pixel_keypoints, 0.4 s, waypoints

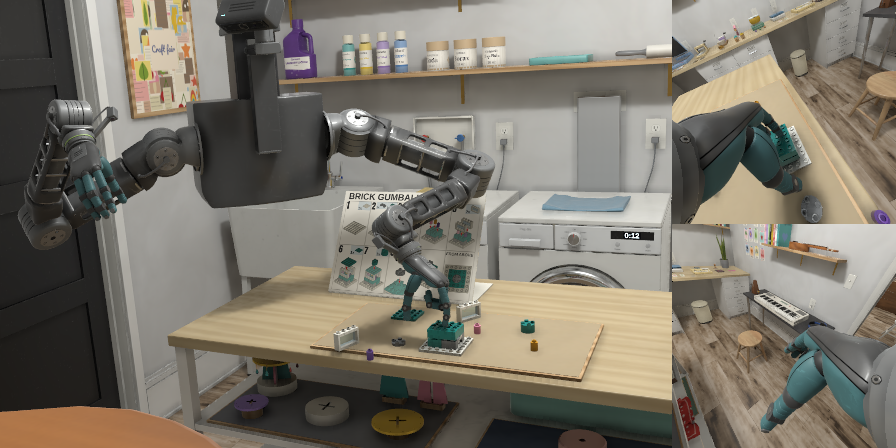R -439 -41 1512, 48 85 21, 6 21 -98, 96, tips 15 -12 123, 21 106 124, 4 106 125, -13 107 122. L 198 206 1664, -9 100 4, -90 -9 43, 48, tips 15 -4 125, 15 -91 125, 7 -43 74, -10 -40 66. Base. Camera 645, -7 -97 -21

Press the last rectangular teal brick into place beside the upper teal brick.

R248390500287460500274476500 L592572508574649508600656510t500500500i500501500m500500500r500500499 B500500500
